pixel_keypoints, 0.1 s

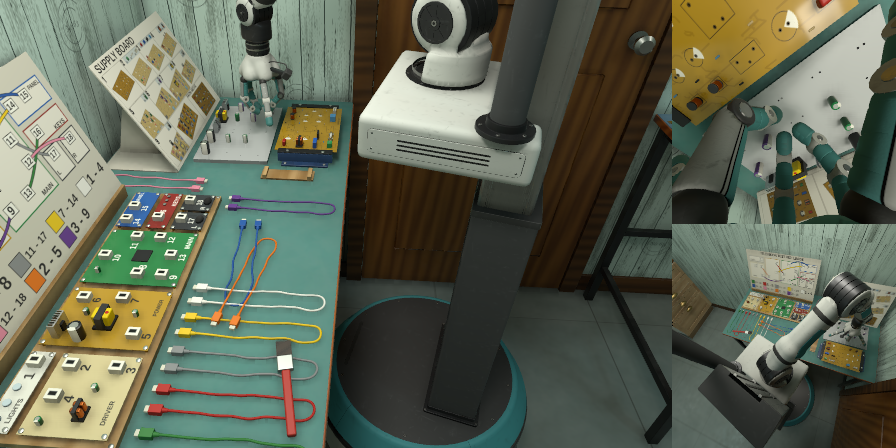R -196 -312 1342, -1 79 62, -100 -4 4, 17, tips 0 -16 146, 112 -36 129, 10 14 146, -10 14 146, -112 -36 130. Base. Camera 1461, 1 -78 -62

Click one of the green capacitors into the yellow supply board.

R407272477421339478403338478t500500499i500500500m500500500r500500500l500500500
